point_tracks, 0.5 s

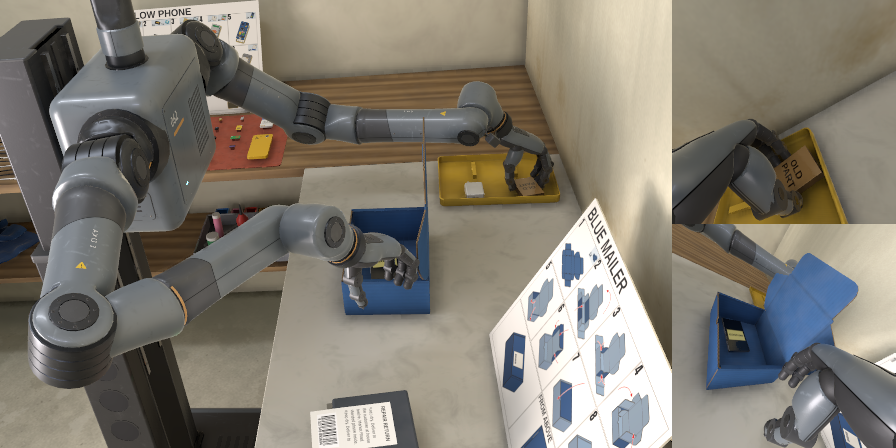R 68 102 1226, 16 79 60, 72 -51 47, 55, tips 16 11 123, 27 82 125, 6 83 124, -16 83 121. L 410 -90 1628, 11 84 54, -98 18 -7, 43, tips 17 -15 124, 26 -75 125, 6 -75 125, -15 -74 121. Base. Camera 1686, -10 -83 -55
0: (366.6, 228.0, 1.155)
1: (360.4, 299.0, 1.208)
2: (392.8, 273.7, 1.244)
3: (0.016, 0.011, 0.123)
4: (0.027, 0.082, 0.125)
5: (0.006, 0.083, 0.124)
6: (-0.016, 0.083, 0.121)
10: (527.4, 130.4, 1.563)
11: (511.7, 183.4, 1.625)
12: (540.2, 178.3, 1.630)
13: (0.017, -0.015, 0.124)
14: (0.026, -0.075, 0.125)
15: (0.006, -0.075, 0.125)
16: (-0.015, -0.074, 0.121)
base: (0.000, 0.000, 0.000)

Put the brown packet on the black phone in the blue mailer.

0: (366.6, 228.0, 1.155)
1: (360.3, 299.0, 1.208)
2: (392.9, 273.6, 1.244)
4: (0.027, 0.083, 0.125)
10: (528.4, 105.4, 1.533)
11: (516.2, 159.7, 1.596)
12: (537.6, 155.9, 1.600)
13: (0.018, -0.027, 0.122)
14: (0.026, -0.070, 0.124)
15: (0.006, -0.073, 0.124)
16: (-0.014, -0.070, 0.121)
